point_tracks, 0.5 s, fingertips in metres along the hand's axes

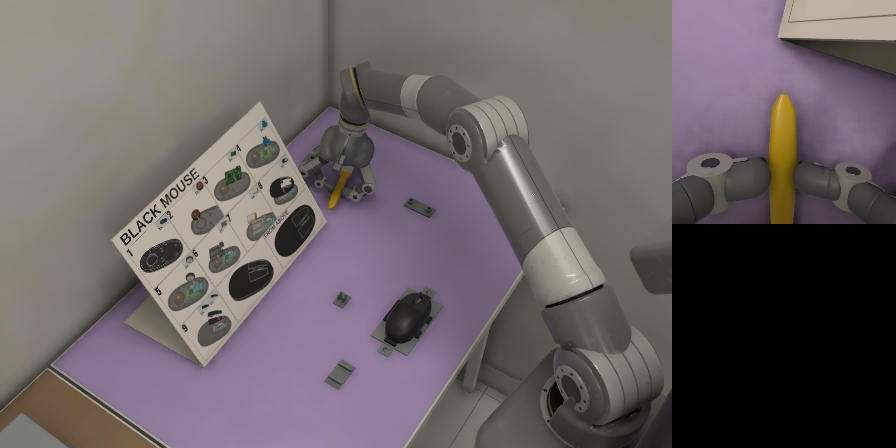R 2 -69 1705, -17 71 68, -93 -34 11, 13, tips 0 -21 158, 30 95 176, 0 16 160, -30 95 176. Base. Camera 1220, 0 -68 -74
0: (345.8, 148.7, 1.624)
1: (342.9, 194.0, 1.704)
2: (328.6, 188.9, 1.707)
3 thumb: (0.000, -0.021, 0.158)
4 index: (0.030, 0.095, 0.176)
5 middle: (0.000, 0.016, 0.160)
6 ring: (-0.030, 0.095, 0.176)
base: (0.000, 0.000, 0.000)

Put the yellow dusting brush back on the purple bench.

0: (345.9, 130.0, 1.587)
1: (349.9, 179.7, 1.664)
2: (321.5, 169.7, 1.672)
3 thumb: (0.000, -0.036, 0.159)
4 index: (0.030, 0.121, 0.160)
5 middle: (0.000, 0.033, 0.160)
6 ring: (-0.030, 0.120, 0.161)
